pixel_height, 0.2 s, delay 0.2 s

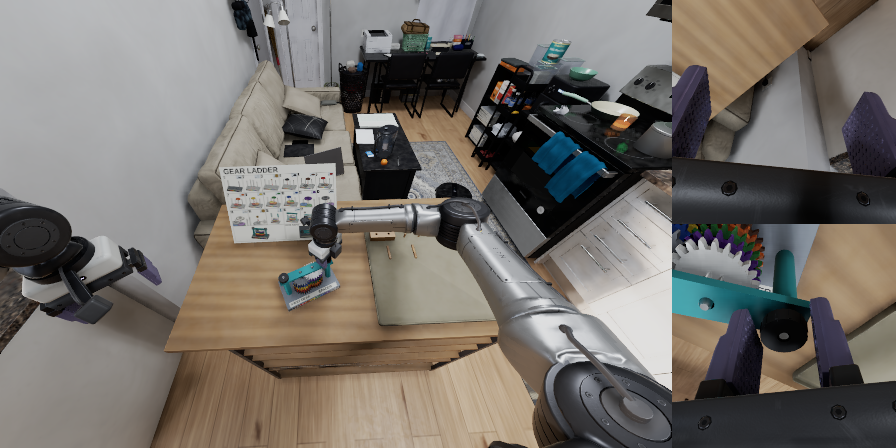R -30 615 376, 0 100 -1, 62 0 79, 36. L -378 376 161, 0 100 0, -77 0 -64, 94. Base. Head -40 50. Camera 752, 0 77 64, 100 0 0

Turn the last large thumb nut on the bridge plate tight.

R326257136500516501464 L119291376 E500500
